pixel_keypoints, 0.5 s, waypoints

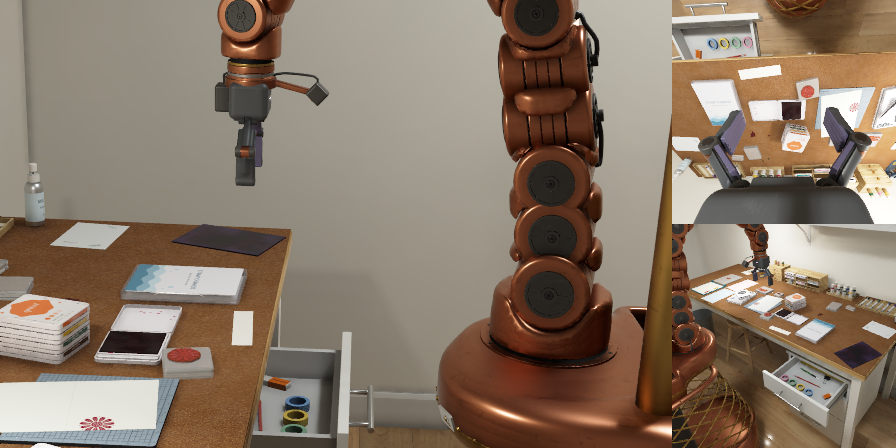R -120 -67 1528, -4 96 29, -3 29 -96, 96. Camera 1394, 4 -96 -29

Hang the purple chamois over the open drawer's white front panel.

R416302534414414524416438545
